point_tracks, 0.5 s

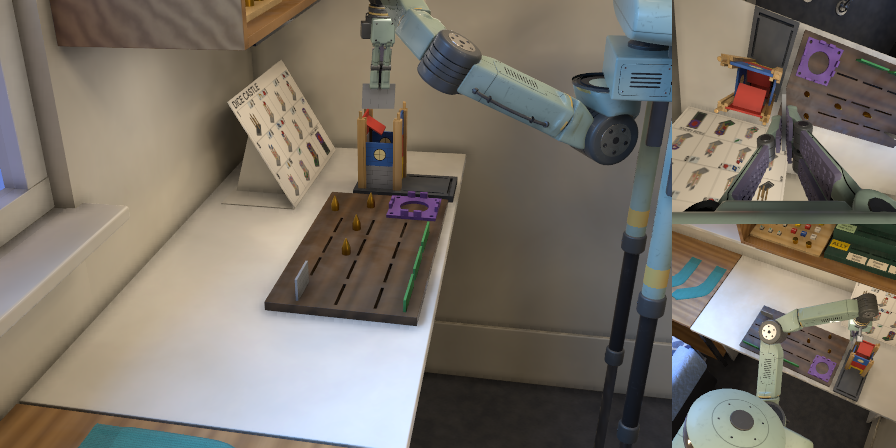R 101 -332 1787, -2 91 42, 7 42 -90, 4. Base. Camera 770, -3 -90 -43
0: (380.7, 27.6, 1.736)
1: (377.8, 78.6, 1.798)
2: (379.0, 81.3, 1.776)
base: (0.000, 0.000, 0.000)

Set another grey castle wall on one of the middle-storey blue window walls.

0: (388.3, 22.2, 1.832)
1: (385.5, 70.7, 1.894)
2: (384.3, 72.8, 1.876)
